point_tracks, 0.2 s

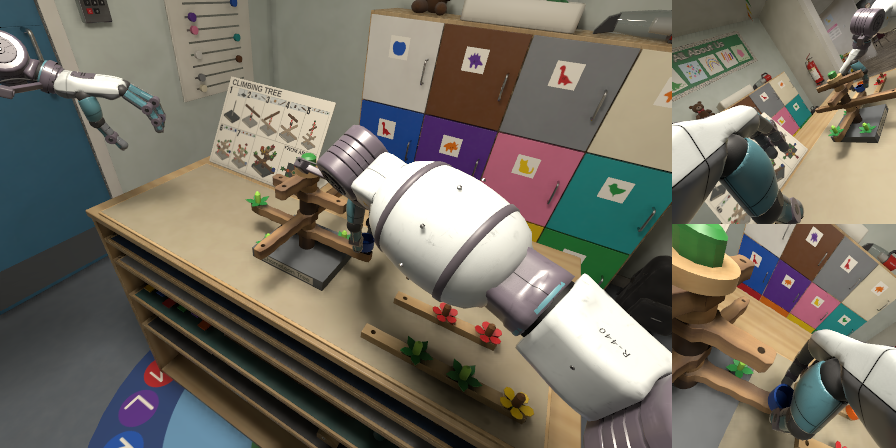R 62 29 714, -6 81 59, 58 -45 68, 20, tips 21 30 153, 22 85 154, 9 56 79. L -460 -213 790, 33 67 66, -88 47 -2, 74, tips 22 -11 153, 34 -105 155, 9 -105 155. Base. Camera 572, 7 -80 -59
0: (371.5, 187.3, 0.643)
1: (359.2, 241.2, 0.701)
2: (369.1, 232.2, 0.728)
3: (0.021, 0.030, 0.153)
4: (0.022, 0.085, 0.154)
5: (0.009, 0.056, 0.079)
10: (96.8, 83.5, 0.710)
11: (120.0, 141.1, 0.789)
12: (156.0, 122.7, 0.791)
13: (0.022, -0.011, 0.153)
14: (0.034, -0.105, 0.155)
15: (0.009, -0.105, 0.155)
base: (0.000, 0.000, 0.000)

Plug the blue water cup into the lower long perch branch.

0: (371.2, 189.4, 0.646)
1: (360.9, 241.0, 0.709)
2: (367.0, 235.5, 0.725)
3: (0.022, 0.039, 0.152)
4: (0.023, 0.077, 0.153)
13: (0.021, -0.011, 0.153)
